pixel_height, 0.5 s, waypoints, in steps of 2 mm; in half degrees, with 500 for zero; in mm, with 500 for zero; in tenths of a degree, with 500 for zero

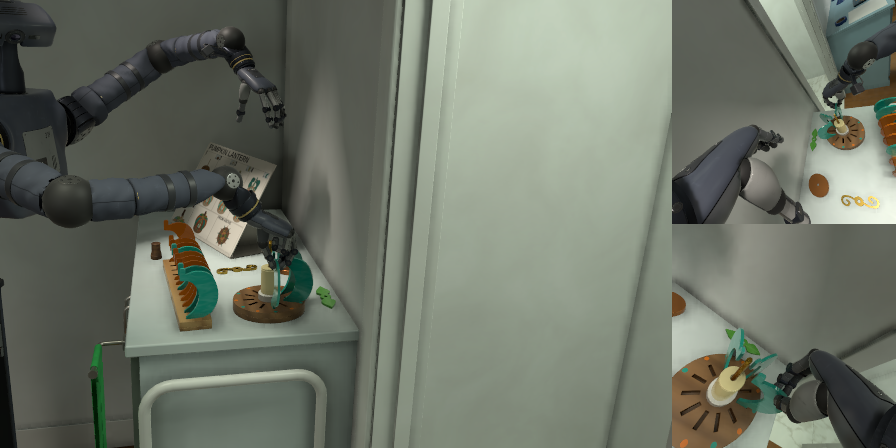R -108 502 1363, 6 100 1, 96 -6 26, 2, tips 15 39 124, 24 56 125, 6 56 125, -11 42 56, -22 42 51. L -195 230 1675, 1 100 0, -80 1 59, 96, tips 15 12 123, 21 -106 124, 4 -106 125, -13 -107 122, -28 -104 102. Base. Camera 1592, 1 28 96, 100 -5 0

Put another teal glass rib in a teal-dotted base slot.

R275265541502500498499t502509498i499495498m499494497r500501500l500500500 L255120681t500500500r500500500 B500500500
